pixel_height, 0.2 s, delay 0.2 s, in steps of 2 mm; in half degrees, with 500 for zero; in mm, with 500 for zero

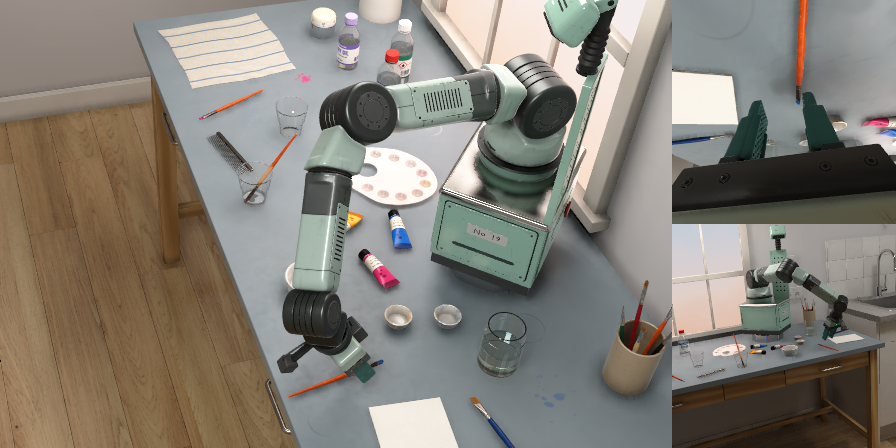R 141 1396 1142, 40 87 28, -57 0 82, 40. Camera 2253, 5 68 73, 100 -7 0

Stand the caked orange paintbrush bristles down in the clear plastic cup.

R330364425490509517500
